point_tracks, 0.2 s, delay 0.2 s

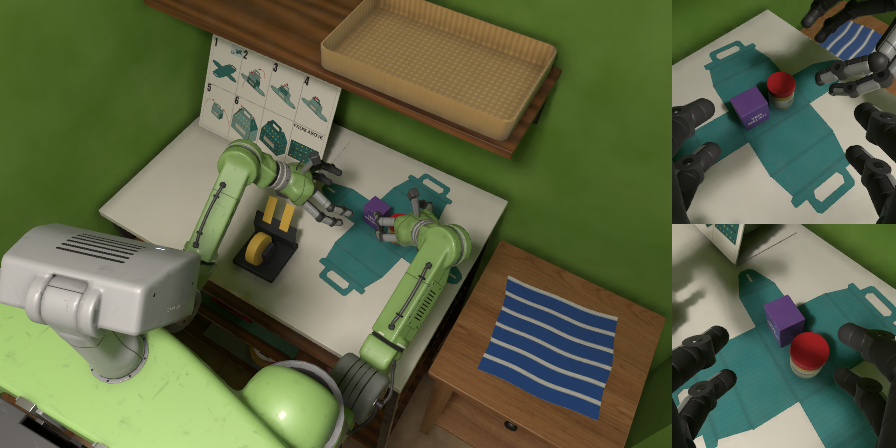R 143 -16 1297, -25 -23 94, 94 -28 18, 78, tips 19 -47 146, 18 47 146, -18 47 146, -18 -46 146. L 2 -62 1272, 76 23 61, 21 80 -56, 100, tips 18 58 146, 18 -58 147, -18 -58 147, -18 58 147. Base. Camera 1232, -1 -57 -82
0: (417.6, 228.5, 1.184)
1: (377.7, 221.9, 1.288)
2: (417.1, 210.3, 1.306)
3: (0.019, -0.047, 0.146)
4: (0.018, 0.047, 0.146)
5: (-0.018, 0.047, 0.146)
6: (-0.018, -0.046, 0.146)
10: (293.2, 180.5, 1.199)
11: (341.7, 216.7, 1.239)
12: (330.7, 175.3, 1.306)
13: (0.018, 0.058, 0.146)
14: (0.018, -0.058, 0.147)
15: (-0.018, -0.058, 0.147)
16: (-0.018, 0.058, 0.147)
base: (0.000, 0.000, 0.000)

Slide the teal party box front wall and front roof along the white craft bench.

0: (418.1, 228.8, 1.183)
1: (378.0, 222.2, 1.287)
2: (417.6, 210.5, 1.305)
6: (-0.018, -0.047, 0.146)
10: (293.7, 180.8, 1.198)
11: (342.1, 216.9, 1.238)
12: (331.0, 175.5, 1.305)
13: (0.018, 0.058, 0.147)
base: (-0.086, -0.065, -0.024)
